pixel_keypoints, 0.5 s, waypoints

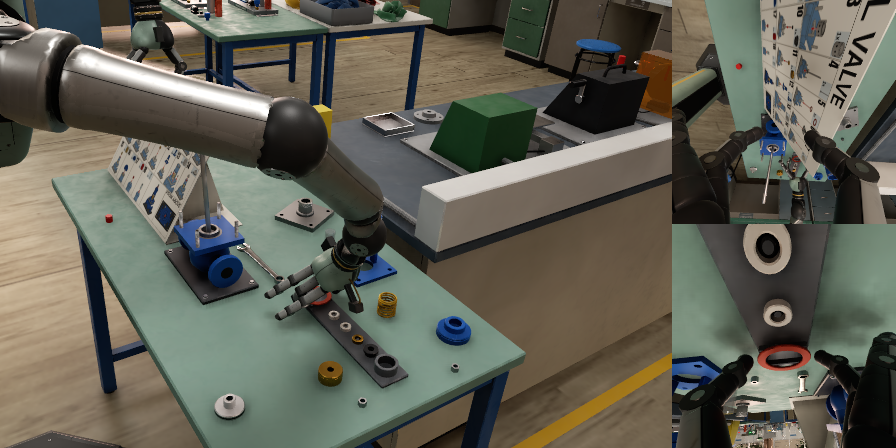R -36 139 1256, -36 52 77, -83 20 -52, 70, tips 0 -45 145, 23 99 132, 0 43 147, -23 103 129. L -394 -304 1414, 8 95 31, 83 -23 51, 47, tips 0 33 145, 23 -103 129, 0 -32 147, -23 -103 129. Base. Camera 778, 7 -86 -50

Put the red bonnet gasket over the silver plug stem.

R503560500497596497466609504t500508500i500503497m500492500r500499500 L316214500340294501309300499t500500500i500500500m500500500r500500500 B500500500
